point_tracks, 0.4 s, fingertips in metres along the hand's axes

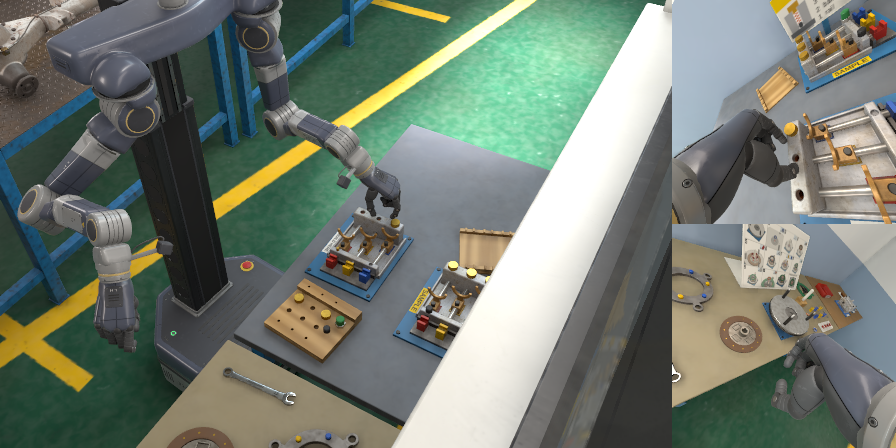R -406 231 1380, 2 70 71, 9 71 -70, 10, tips 18 29 106, 18 65 108, 6 43 74, -10 40 66, -21 39 59. L 126 -28 1814, 2 70 71, -97 -16 19, 22, tips 16 -21 125, 15 -71 125, 7 -44 74, -10 -40 66, -22 -39 60. Base. Camera 1358, -2 -70 -71
0: (119.0, 300.8, 1.294)
1: (134.4, 331.7, 1.390)
2: (132.6, 344.1, 1.369)
3 thumb: (0.018, 0.029, 0.106)
4 index: (0.018, 0.065, 0.108)
5 middle: (0.006, 0.043, 0.074)
6 ring: (-0.010, 0.040, 0.066)
7 little: (-0.021, 0.039, 0.059)
10: (383.9, 178.6, 1.729)
11: (374.8, 211.4, 1.818)
12: (390.3, 213.8, 1.811)
13 thumb: (0.016, -0.021, 0.125)
14 index: (0.015, -0.071, 0.125)
15 middle: (0.007, -0.044, 0.074)
16 ring: (-0.010, -0.040, 0.066)
17 little: (-0.022, -0.039, 0.060)
base: (0.000, 0.000, 0.000)

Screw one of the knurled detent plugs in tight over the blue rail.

0: (118.7, 300.7, 1.295)
1: (134.1, 331.6, 1.390)
2: (132.3, 344.0, 1.369)
5 middle: (0.006, 0.043, 0.073)
10: (396.1, 184.9, 1.710)
11: (387.9, 218.4, 1.797)
12: (400.5, 219.5, 1.794)
13 thumb: (0.015, -0.027, 0.125)
14 index: (0.015, -0.067, 0.125)
15 middle: (0.006, -0.044, 0.074)
17 little: (-0.021, -0.039, 0.060)
